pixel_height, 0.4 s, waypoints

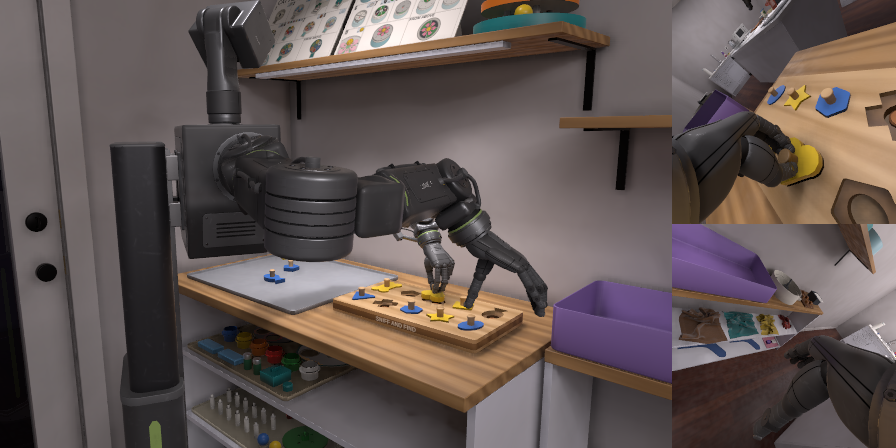R 250 262 761, 0 100 1, 98 0 -21, 81, tips 13 -10 103, 18 89 104, 3 90 105, -11 90 102, -24 88 86. L 258 413 1336, 0 100 0, -36 0 93, 9, tips 13 -28 104, 20 -49 105, 6 -50 105, -8 -35 47, -18 -35 43. Base. Camera 480, 0 18 98, 100 1 0

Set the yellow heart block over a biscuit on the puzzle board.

R502303218 L435289062500500500491t501490497i499506498m500505497r500500500l500500500 B500500500
